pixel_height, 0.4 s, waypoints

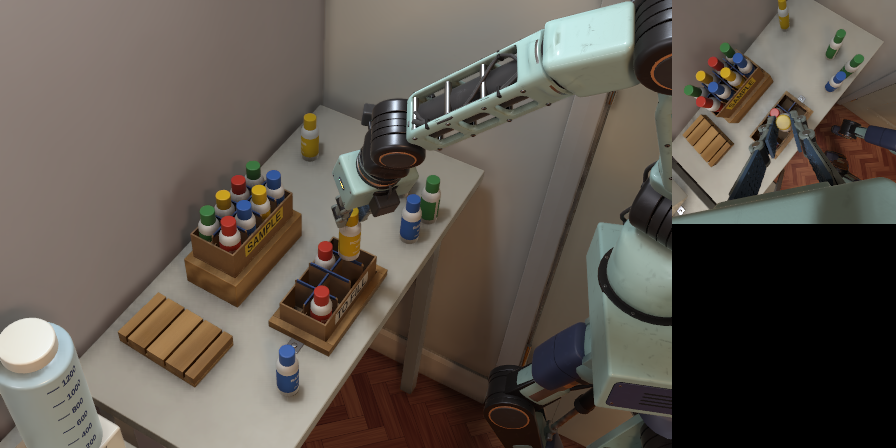R 49 946 890, -16 91 39, 92 -1 38, 22. Camera 1153, 2 74 68, 100 -3 0

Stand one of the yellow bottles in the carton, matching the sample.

R350238149500500500494
